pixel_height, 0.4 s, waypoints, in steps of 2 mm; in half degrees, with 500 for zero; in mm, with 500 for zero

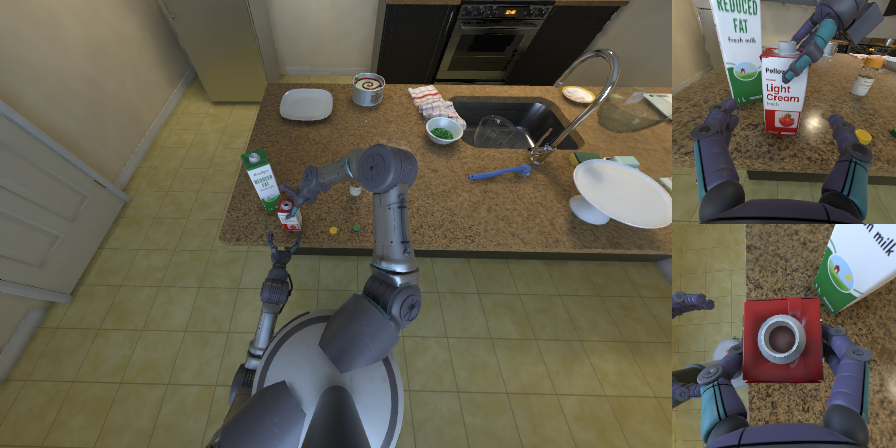R -148 588 393, -59 81 0, 0 0 100, 49, tips 0 -31 96, 8 30 97, -8 29 97. L -154 606 307, 2 11 99, 100 0 -2, 76, tips 0 44 96, 8 -43 97, -8 -43 97. Camera 1604, 0 87 50, 100 0 0

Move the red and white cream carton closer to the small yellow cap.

R288208508500500500526t500487500i500513500m500513500 L284234499500500500501t500499500i500500500m500500500
